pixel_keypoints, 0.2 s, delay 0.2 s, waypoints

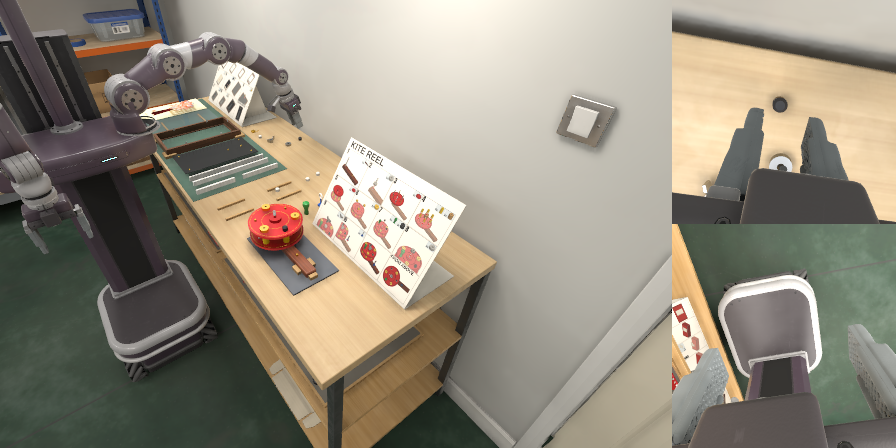R -719 42 975, -1 77 64, -80 37 -46, 94. L -170 -439 1588, 25 62 74, 59 51 -63, 32. Base. Camera 755, 0 -77 -64

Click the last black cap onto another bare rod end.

R210468500 L451316508463353508457347508 B499500500
